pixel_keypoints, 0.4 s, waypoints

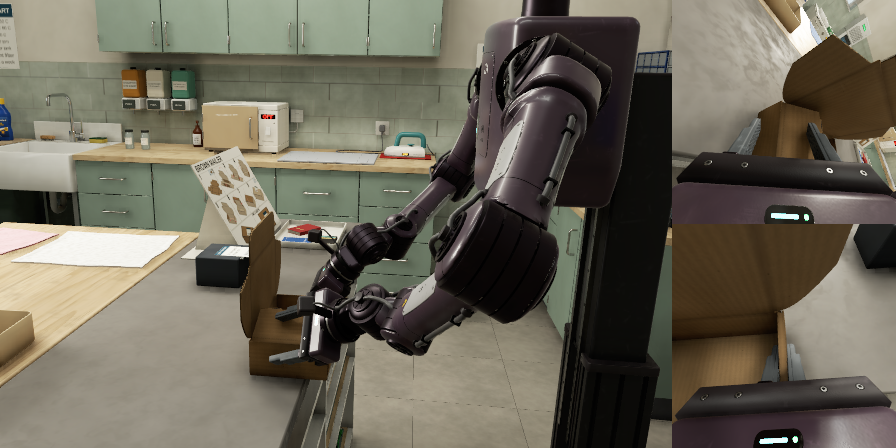R -78 182 1208, -68 69 26, 11 -26 96, 8. L -93 193 990, -74 30 60, 8 -85 52, 66. Base. Camera 517, 2 -97 -26

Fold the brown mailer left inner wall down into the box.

R500574499461634502463628497 L496648500448635499441703501 B500500500
